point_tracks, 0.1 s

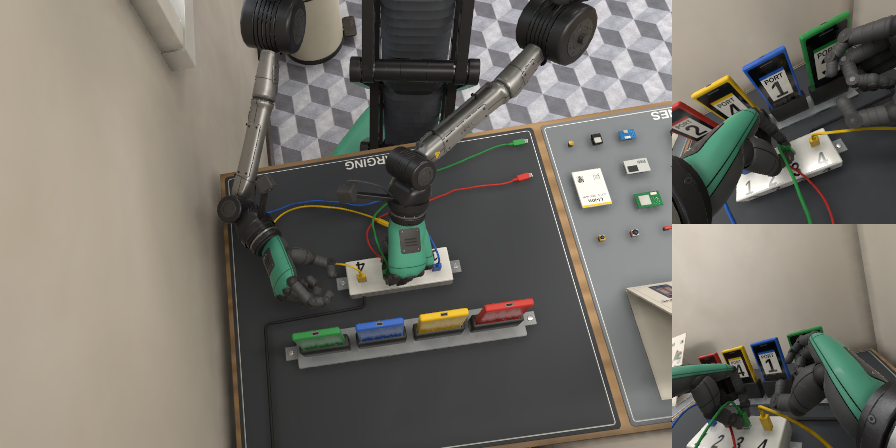R 0 106 931, 92 34 17, -13 69 -71, 16, tips 17 25 106, 17 69 108, 6 43 74, -10 40 66, -21 39 59. L 93 87 989, -14 39 91, -19 -91 36, 0, tips 15 -37 124, 17 -54 125, 7 -45 63, -10 -43 56, -22 -42 51. Base. Camera 1021, -10 -35 -93
0: (267.3, 262.5, 0.911)
1: (336.3, 278.0, 0.944)
2: (333.5, 294.5, 0.918)
3: (0.017, 0.025, 0.106)
4: (0.017, 0.069, 0.108)
5: (0.006, 0.043, 0.074)
6: (-0.010, 0.040, 0.066)
7: (-0.021, 0.039, 0.059)
10: (403.7, 248.6, 0.880)
11: (385.7, 266.7, 0.993)
12: (388.2, 277.3, 0.985)
13: (0.015, -0.037, 0.124)
14: (0.017, -0.054, 0.125)
15: (0.007, -0.045, 0.063)
16: (-0.010, -0.043, 0.056)
17: (-0.022, -0.042, 0.051)
base: (0.000, 0.000, 0.000)

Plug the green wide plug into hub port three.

0: (267.2, 263.5, 0.911)
1: (336.1, 278.9, 0.944)
2: (333.4, 295.5, 0.918)
3: (0.017, 0.025, 0.107)
7: (-0.021, 0.040, 0.059)
10: (405.0, 250.3, 0.893)
11: (387.4, 267.8, 1.006)
12: (390.2, 278.5, 0.999)
13: (0.018, -0.063, 0.112)
14: (0.022, -0.028, 0.111)
15: (0.006, -0.045, 0.063)
16: (-0.010, -0.042, 0.056)
17: (-0.021, -0.041, 0.052)
